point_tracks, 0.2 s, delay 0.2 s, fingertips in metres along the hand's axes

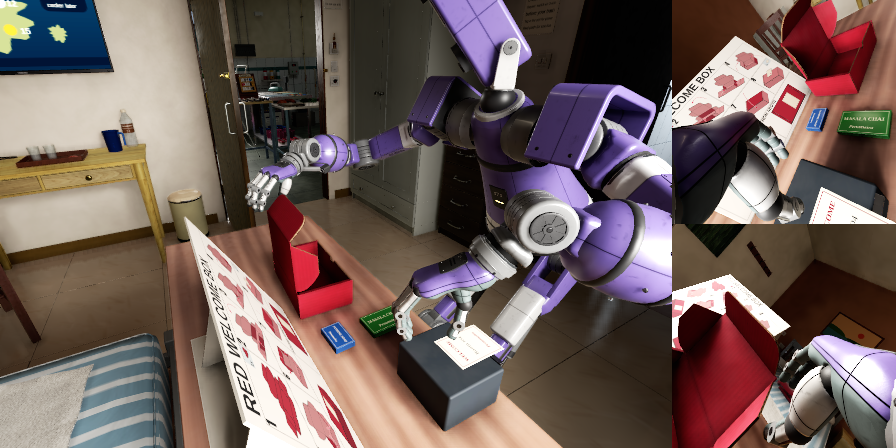R -172 -37 832, -33 94 -6, -32 -17 -93, 53, tips 15 13 124, 21 81 125, 4 81 125, -13 82 122. L 146 160 520, -5 93 35, 98 11 -17, 51, tips 15 -14 124, 21 -80 125, 4 -80 125, -12 -81 122. Base. Camera 1254, -2 -90 -43
0: (282.3, 163.1, 0.840)
1: (273.3, 211.1, 0.866)
2: (258.1, 204.8, 0.798)
3 thumb: (0.015, 0.013, 0.124)
4 index: (0.021, 0.081, 0.125)
5 middle: (0.004, 0.081, 0.125)
6 ring: (-0.013, 0.082, 0.122)
10: (441.1, 256.7, 0.477)
11: (452.8, 330.0, 0.514)
12: (405.8, 322.5, 0.526)
13 thumb: (0.015, -0.014, 0.124)
14 index: (0.021, -0.080, 0.125)
15 middle: (0.004, -0.080, 0.125)
16 ring: (-0.012, -0.081, 0.122)
base: (0.000, 0.000, 0.000)

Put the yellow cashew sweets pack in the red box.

0: (282.2, 163.2, 0.840)
1: (273.3, 211.2, 0.866)
2: (258.1, 204.9, 0.798)
10: (459.9, 303.9, 0.403)
11: (473.9, 379.8, 0.447)
12: (421.7, 382.3, 0.442)
13 thumb: (0.015, -0.013, 0.124)
